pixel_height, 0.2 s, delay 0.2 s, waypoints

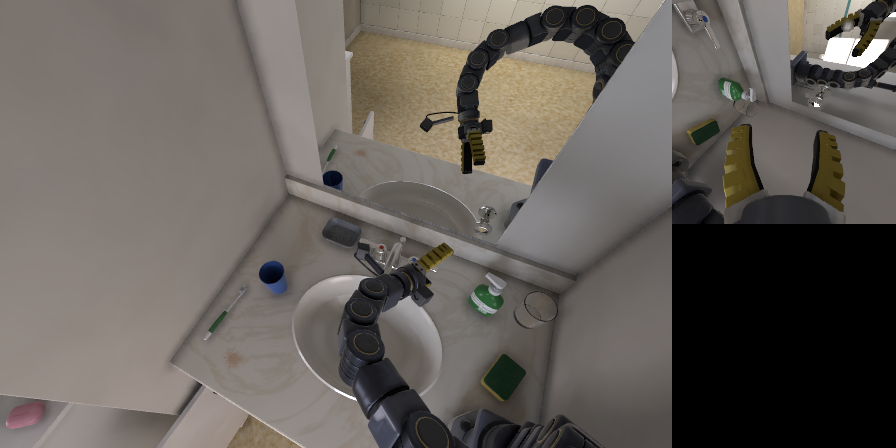R 142 558 260, 71 48 51, 36 -87 33, 62. Camera 616, -6 84 54, 100 7 0

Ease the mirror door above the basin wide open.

R454255063525491478499
